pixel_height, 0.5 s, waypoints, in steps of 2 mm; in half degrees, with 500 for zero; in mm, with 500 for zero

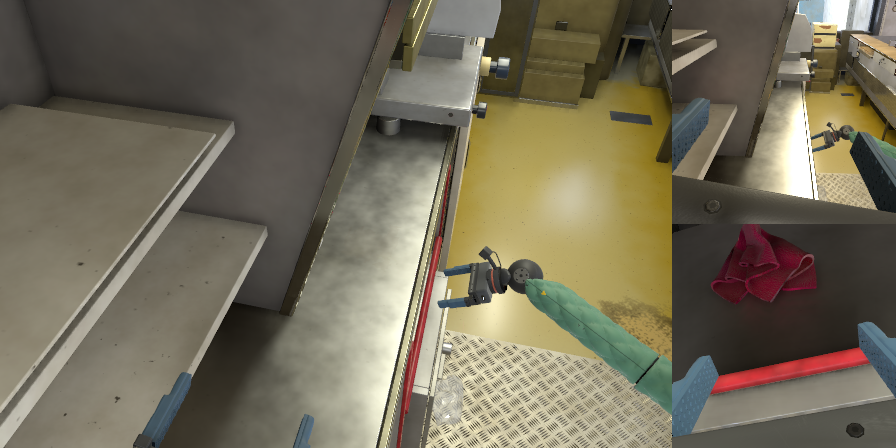R 291 1176 1123, -87 44 23, 26 0 97, 110. L -88 494 317, 22 7 97, 95 22 -24, 110. Camera 1928, 0 65 76, 100 0 0

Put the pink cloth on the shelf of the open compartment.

done
